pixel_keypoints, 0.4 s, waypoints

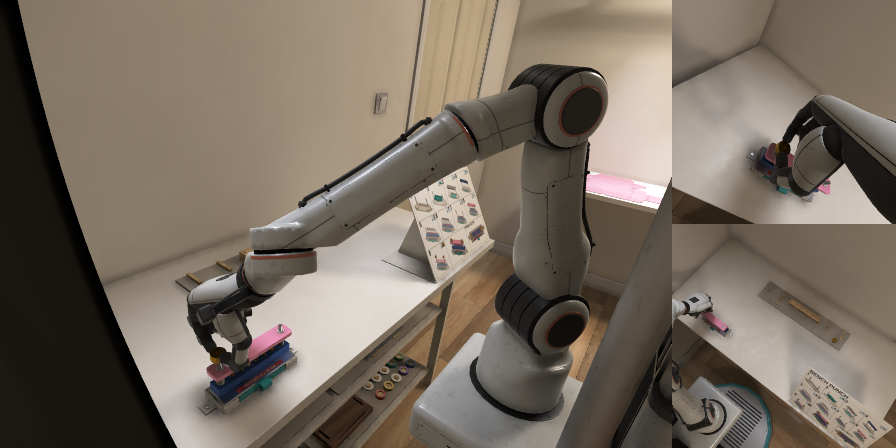R -203 233 694, -7 91 41, -76 -31 57, 10, tips 25 44 154, 25 87 156, 9 64 89, -15 61 80, -31 60 72. Base. Camera 1406, 7 -91 -41

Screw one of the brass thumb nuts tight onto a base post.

R381611503388701507381692499t500507497i501494497m500500501r500501500l501499501 B500500500
